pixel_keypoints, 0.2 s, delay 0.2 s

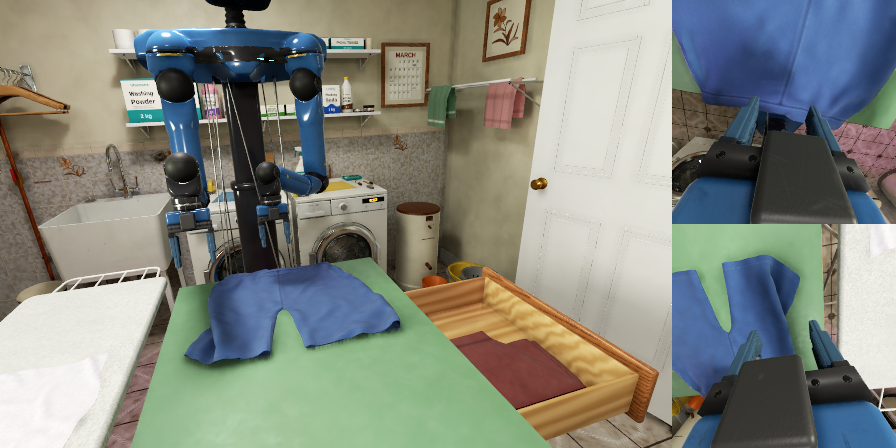R -341 88 826, 11 99 9, -95 13 -28, 69. L -197 58 1118, 9 98 16, -95 13 -28, 68. Base. Camera 697, -4 -95 -32

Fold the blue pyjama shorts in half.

R356505517 L436490512427545512454540512 B500500500
